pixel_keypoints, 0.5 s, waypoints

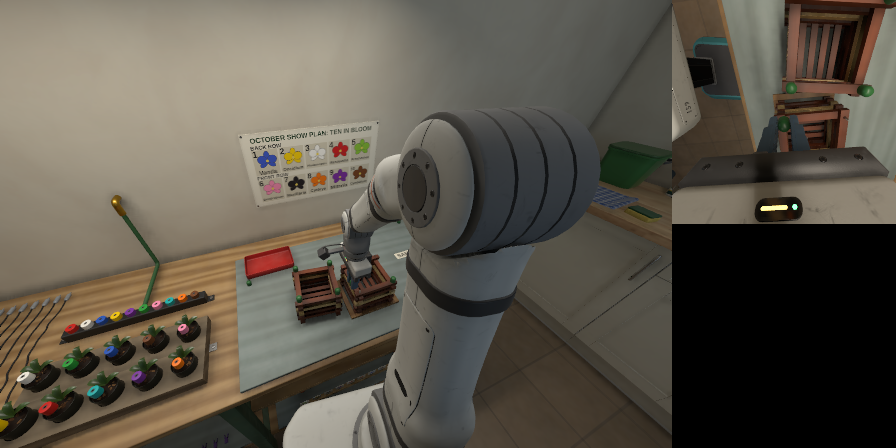R 49 173 671, -1 79 62, -35 -58 73, 16. Camera 726, 0 -79 -62

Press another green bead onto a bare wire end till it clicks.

R525545506524590515521582497
